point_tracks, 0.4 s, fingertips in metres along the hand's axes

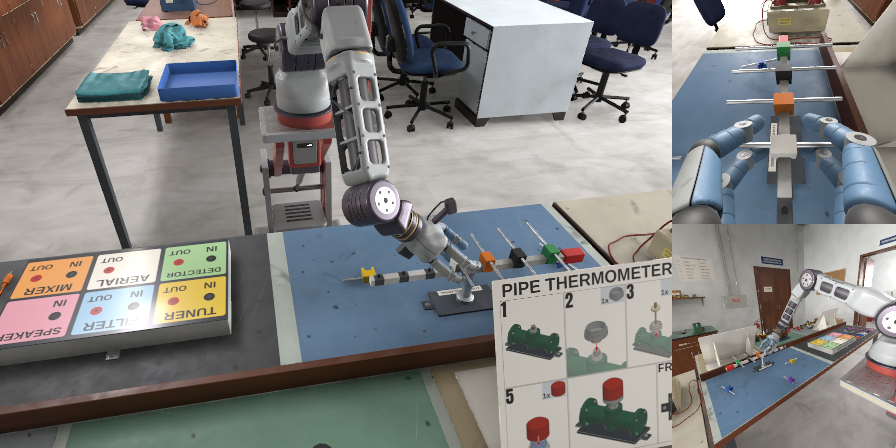R 249 72 937, 75 43 50, 19 59 -79, 41, tips 18 -29 146, 18 28 146, -18 25 145, -18 -26 145. Base. Camera 681, 0 -81 -59
0: (420.1, 234.2, 0.877)
1: (454.3, 249.5, 0.961)
2: (466.6, 269.5, 0.913)
3 thumb: (0.018, -0.029, 0.146)
4 index: (0.018, 0.028, 0.146)
5 middle: (-0.018, 0.025, 0.145)
6 ring: (-0.018, -0.026, 0.145)
base: (0.000, 0.000, 0.000)

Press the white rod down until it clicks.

0: (414.2, 226.9, 0.864)
1: (449.3, 243.0, 0.948)
2: (461.7, 263.2, 0.900)
4 index: (0.018, 0.029, 0.146)
5 middle: (-0.018, 0.028, 0.146)
6 ring: (-0.018, -0.028, 0.146)
